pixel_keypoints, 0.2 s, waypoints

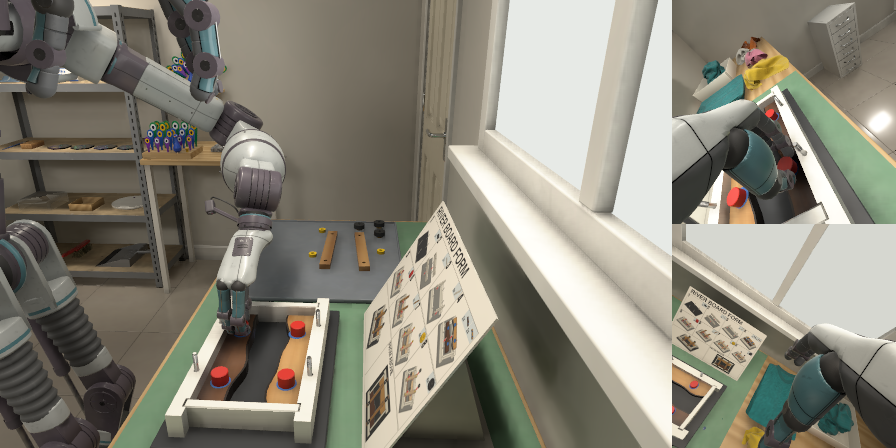R -180 -124 404, 1 93 36, 100 1 -5, 119, tips 21 -14 152, 30 130 154, 6 130 155. L -179 181 898, 1 93 36, 7 -36 93, 19, tips 21 -38 153, 34 -77 154, 9 -77 154. Base. Camera 561, -1 -93 -36

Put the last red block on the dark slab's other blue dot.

Rt500500500 L399555500406636493403646507t499500500i501500500m500499500 B500500500
